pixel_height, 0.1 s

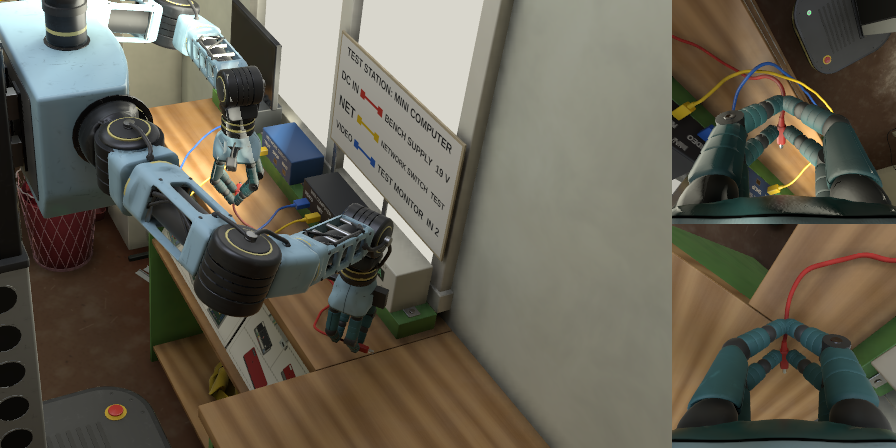R 130 1119 1212, -1 100 0, 41 0 91, 0, tips 19 -3 131, 19 6 132, -19 10 130, -19 -10 130. L -80 1068 1525, 1 100 0, -100 1 6, 0, tips 19 4 129, 19 -5 130, -19 -13 131, -19 7 131. Base. Camera 1168, 6 59 80, 100 -10 0

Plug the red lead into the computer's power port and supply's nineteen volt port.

R339329053500480501500t500537467i500452445m500454453r500547452 L238201102500523500500t500466471i500546450m500550450r500453449 B500500500
